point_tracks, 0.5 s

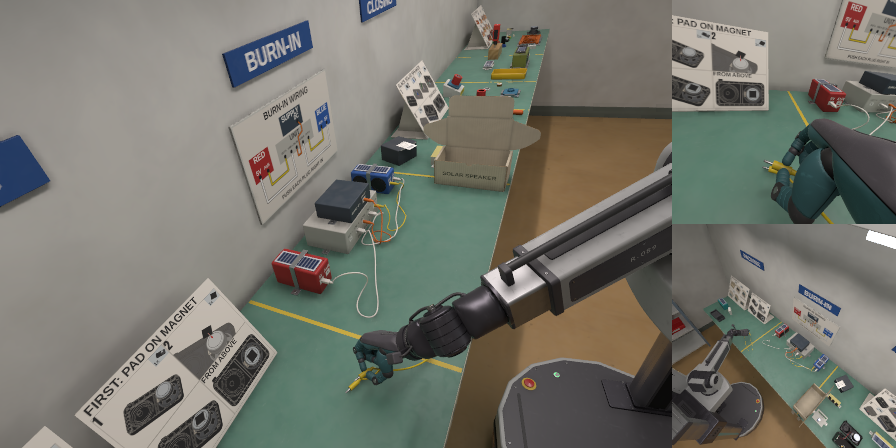R 62 319 778, -27 90 33, -54 -43 73, 0, tips 17 37 105, 19 56 103, 7 33 70, -8 29 65, -17 31 56. Base. Camera 785, -15 -80 -58
0: (382.3, 328.1, 0.739)
1: (367.3, 377.8, 0.771)
2: (361.6, 370.9, 0.785)
3: (0.017, 0.037, 0.105)
4: (0.019, 0.056, 0.103)
5: (0.007, 0.033, 0.070)
6: (-0.008, 0.029, 0.065)
7: (-0.017, 0.031, 0.056)
base: (0.000, 0.000, 0.000)

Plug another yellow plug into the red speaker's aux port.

0: (382.2, 327.5, 0.736)
1: (367.1, 377.4, 0.768)
2: (361.4, 370.5, 0.783)
3: (0.018, 0.043, 0.101)
4: (0.020, 0.051, 0.100)
6: (-0.009, 0.029, 0.063)
7: (-0.016, 0.031, 0.057)
